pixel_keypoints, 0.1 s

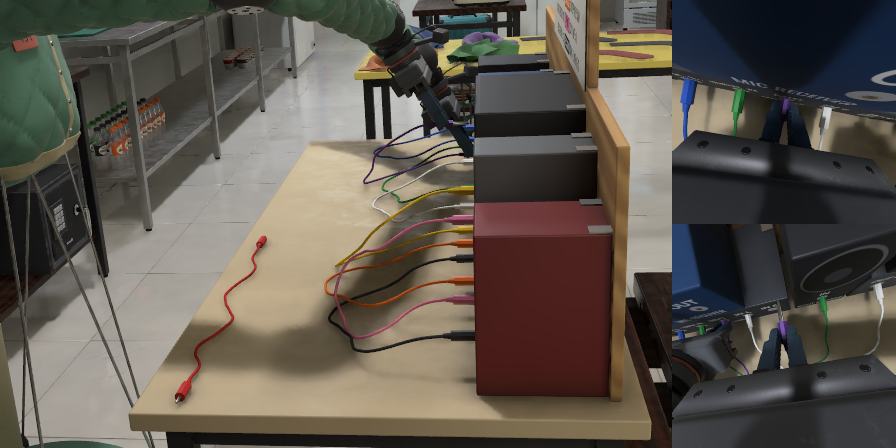R 196 -195 1796, 55 81 20, -15 33 -93, 11. L 269 -150 1957, 54 82 20, -15 33 -93, 11. Base. Camera 567, -7 -94 -32

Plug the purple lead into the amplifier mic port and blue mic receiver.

R569261500604340497603344503 L601314500631393497631384503 B500500500
